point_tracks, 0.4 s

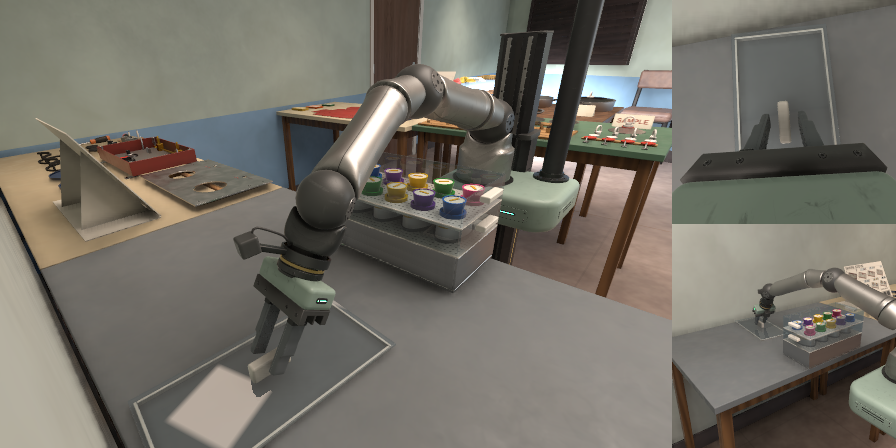R -90 177 482, -34 94 8, -65 -30 70, 40. Base. Camera 405, -4 -90 -43
0: (298.1, 271.6, 0.472)
1: (280.4, 365.9, 0.461)
2: (257.5, 341.4, 0.503)
base: (0.000, 0.000, 0.000)

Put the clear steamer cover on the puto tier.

0: (298.8, 279.6, 0.477)
1: (281.2, 373.2, 0.466)
2: (258.5, 348.3, 0.508)
